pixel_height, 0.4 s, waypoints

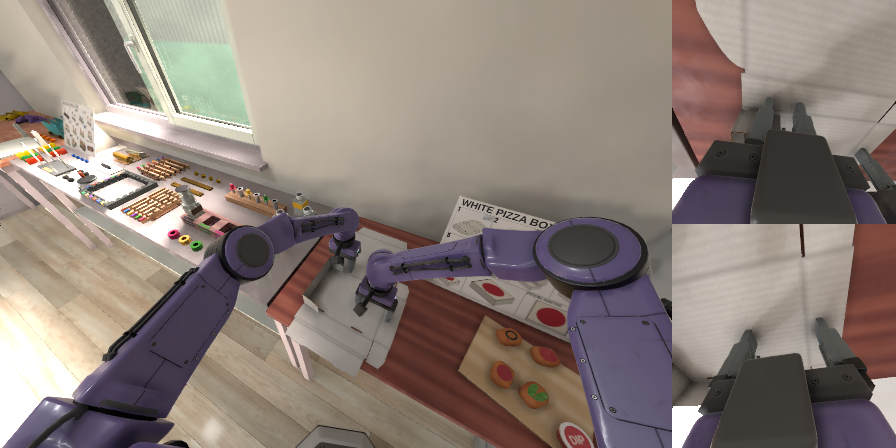R 115 653 331, 0 100 1, 88 0 -48, 86. L 37 644 486, 8 100 -3, 87 -8 -49, 30. Base. Camera 667, 0 67 74, 100 0 0

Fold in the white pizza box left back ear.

R372310001500500500499 L337271020504499509499
